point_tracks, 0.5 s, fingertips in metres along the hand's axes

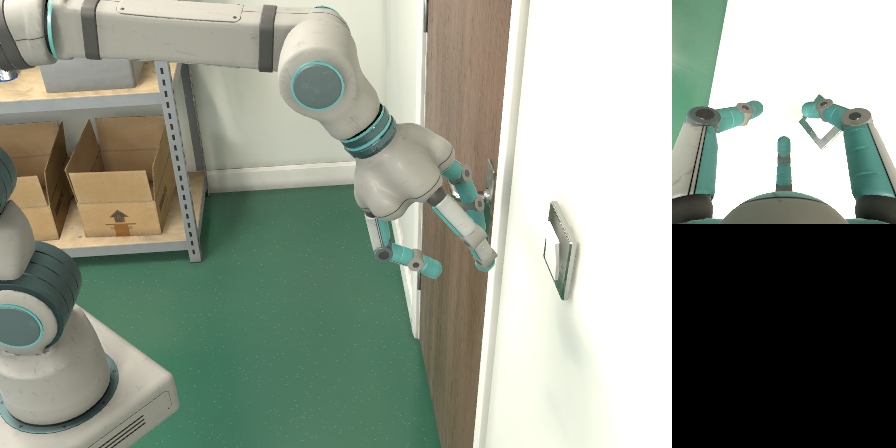R 149 28 985, 59 66 47, 81 -48 -34, 61, tips 0 -44 179, 34 19 179, -34 20 179. Camera 1809, -4 -81 -59
0: (405.2, 177.2, 0.929)
1: (432.2, 262.9, 0.999)
2: (491.6, 230.4, 0.971)
3 thumb: (0.000, -0.044, 0.179)
4 index: (0.034, 0.019, 0.179)
5 middle: (-0.034, 0.020, 0.179)

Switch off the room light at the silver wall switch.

0: (406.9, 193.3, 0.940)
1: (453.6, 279.0, 0.989)
2: (494.2, 228.8, 0.991)
3 thumb: (0.000, -0.038, 0.179)
4 index: (0.033, 0.019, 0.179)
5 middle: (-0.033, 0.019, 0.179)
